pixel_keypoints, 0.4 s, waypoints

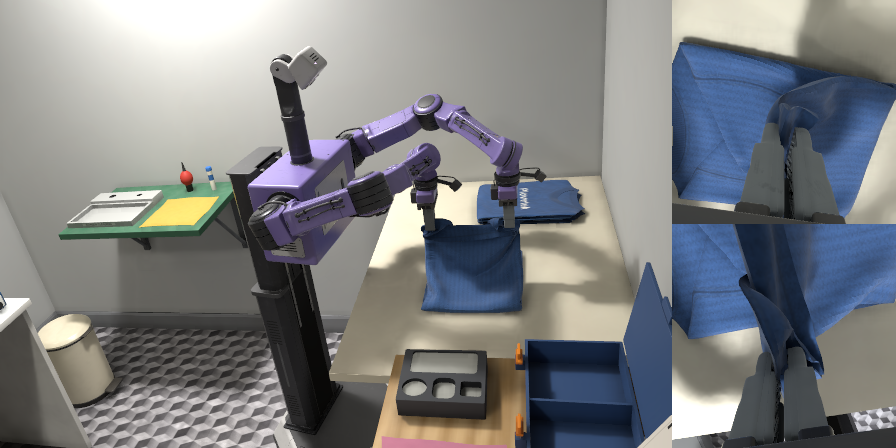R 277 2 1811, 16 88 45, -25 48 -84, 9. L 492 -6 1747, 17 88 45, -25 48 -84, 9. Base. Camera 1068, -17 -88 -45

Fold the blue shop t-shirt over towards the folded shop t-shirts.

R593463542597512538596517543 L671457543672514545672509540 B500500500
